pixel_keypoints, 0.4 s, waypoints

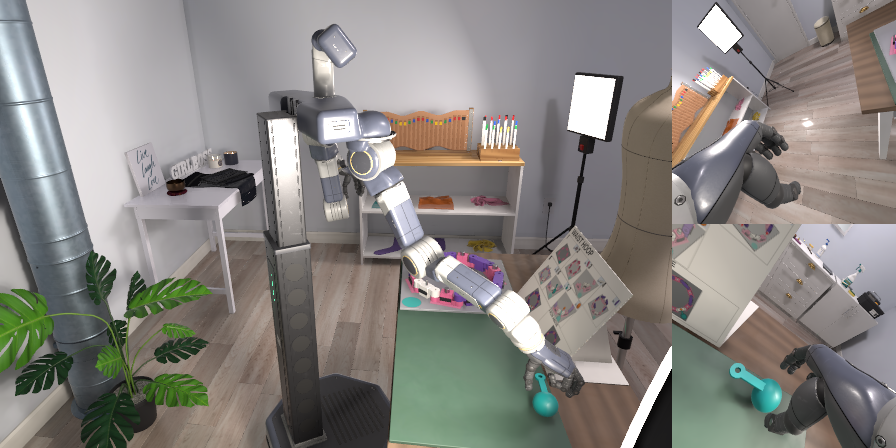R 489 375 1043, 4 92 38, 98 4 -19, 68, tips 15 5 124, 23 88 125, 6 89 125, -10 40 66, -22 39 59. L 77 -129 1982, 4 92 38, -90 20 -38, 49, tips 15 -15 124, 21 -79 125, 4 -79 125, -12 -79 122, -28 -81 109. Base. Camera 849, -4 -92 -38

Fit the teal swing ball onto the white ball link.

R714701518689759516726766517t500500500m500500499r500500500l500500500 L516415500509457499524452501t500501500i500500500m500500500r500500500l500500500 B500500500
